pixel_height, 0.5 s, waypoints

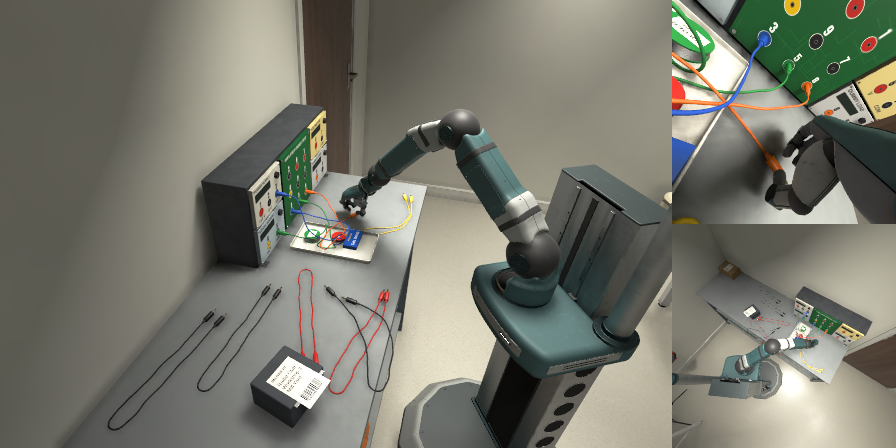R 67 843 1251, 12 98 13, -77 0 64, 12, tips 17 28 106, 18 66 108, 6 43 74. Base. Camera 857, 0 58 81, 100 0 0

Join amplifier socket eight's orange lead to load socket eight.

R353216000500500500499t500500500i500500500m500500500 B500500500
